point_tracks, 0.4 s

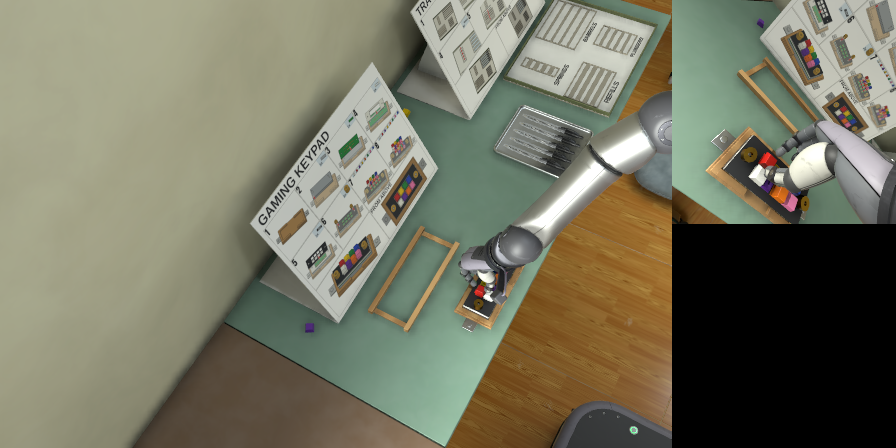R 275 116 1378, 28 61 74, -76 -33 56, 9, tips 13 24 104, 13 55 105, 6 37 59, -8 34 53. Base. Camera 1312, -10 -52 -85
0: (470.5, 246.9, 1.289)
1: (485.9, 286.6, 1.370)
2: (472.8, 280.9, 1.386)
3: (0.013, 0.024, 0.104)
4: (0.013, 0.055, 0.105)
5: (0.006, 0.037, 0.059)
6: (-0.008, 0.034, 0.053)
base: (0.000, 0.000, 0.000)

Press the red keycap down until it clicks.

0: (464.9, 242.7, 1.290)
1: (480.8, 282.7, 1.371)
2: (467.4, 276.9, 1.387)
5: (0.006, 0.037, 0.062)
6: (-0.008, 0.034, 0.055)
